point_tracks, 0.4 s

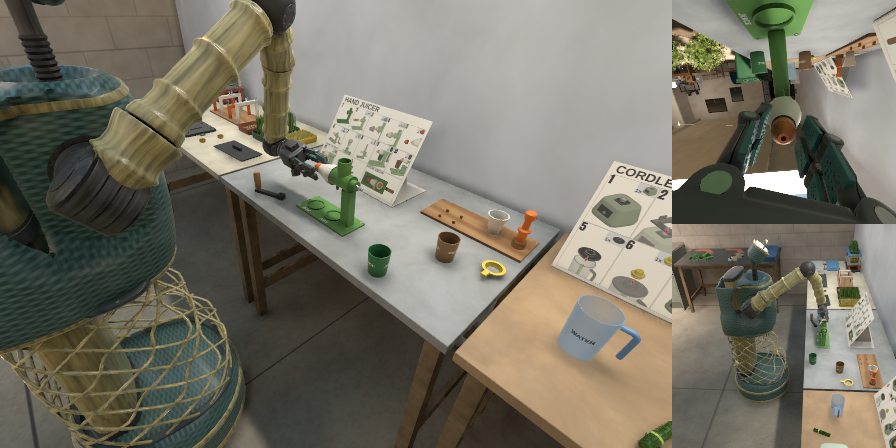R -56 -177 1028, 68 44 -59, 70 -65 31, 42. Base. Camera 586, 3 -83 -56
0: (293.2, 153.2, 1.099)
1: (309.5, 171.6, 1.018)
2: (323.8, 159.7, 1.038)
base: (0.000, 0.000, 0.000)

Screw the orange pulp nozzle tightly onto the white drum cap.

0: (293.3, 153.2, 1.099)
1: (309.7, 164.0, 1.004)
2: (323.6, 167.2, 1.051)
